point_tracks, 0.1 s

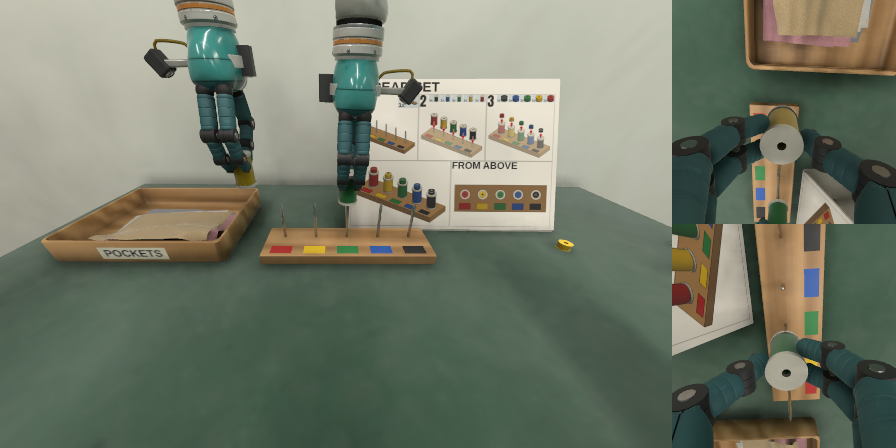R 21 -75 351, -3 85 53, -1 53 -85, 22, tips 0 -20 145, 12 18 147, -12 20 147. L -142 -100 337, 1 85 53, 1 -53 85, 22, tips 0 20 145, 12 -20 147, -12 -19 146. Base. Head 3 32. Camera 257, 0 -85 -53
0: (354.2, 85.2, 0.287)
1: (348.1, 170.7, 0.369)
2: (349.3, 180.2, 0.333)
3: (0.000, -0.020, 0.145)
4: (0.012, 0.018, 0.147)
5: (-0.012, 0.020, 0.147)
10: (217.1, 57.9, 0.273)
11: (245.4, 152.9, 0.355)
12: (234.9, 160.9, 0.319)
13: (0.000, 0.020, 0.145)
14: (0.012, -0.020, 0.147)
15: (-0.012, -0.019, 0.146)
base: (0.000, 0.000, 0.000)
head: (0.054, 0.560)

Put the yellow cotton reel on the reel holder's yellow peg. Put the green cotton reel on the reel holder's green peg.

0: (354.1, 89.8, 0.289)
1: (348.2, 175.1, 0.365)
2: (349.0, 181.5, 0.342)
3: (0.000, -0.008, 0.141)
4: (0.012, 0.007, 0.143)
5: (-0.012, 0.010, 0.143)
10: (217.1, 57.7, 0.273)
11: (243.7, 154.1, 0.349)
12: (236.9, 159.2, 0.325)
13: (0.000, 0.007, 0.141)
14: (0.012, -0.008, 0.143)
15: (-0.012, -0.010, 0.143)
